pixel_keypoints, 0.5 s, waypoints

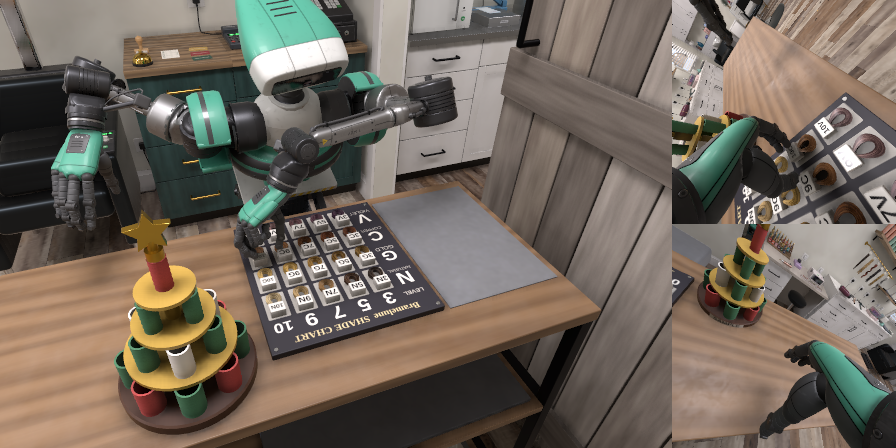R -436 -35 855, 0 81 59, -4 59 -81, 96, tips 15 -12 123, 21 106 124, 4 106 125, -13 107 122, -28 104 102. L -142 47 924, 14 87 47, 93 -27 23, 37, tips 15 -21 125, 24 -73 126, 7 -73 125, -10 -41 61, -22 -40 55. Base. Camera 1503, 0 -80 -60

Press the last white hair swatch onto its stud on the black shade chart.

R246384500 L421467513449538512422551514t500501500i500499500m500500500r500500503l500500503 B500500500
